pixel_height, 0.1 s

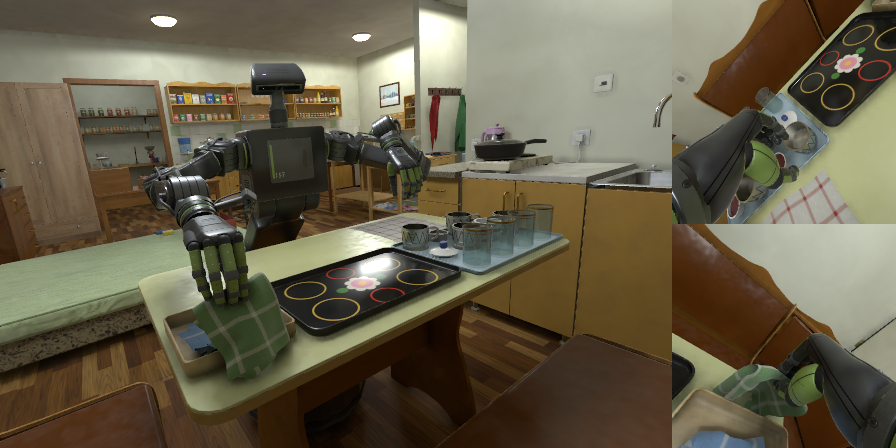R -159 212 482, 23 91 -35, 52 -42 -75, 0, tips 15 32 124, 21 47 125, 4 47 125, -13 47 122, -28 49 109. L 181 173 1049, 0 100 1, -38 -1 92, 43, tips 15 -18 124, 21 -76 126, 4 -76 125, -13 -76 121, -28 -78 109. Base. Camera 328, -2 23 97, 100 7 0

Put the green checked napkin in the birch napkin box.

R235293110500500500500t502516495i499491496m500495497r500500500l500500501 L399193155500500500499t500500500i500501500m500501500r500501500l500500500
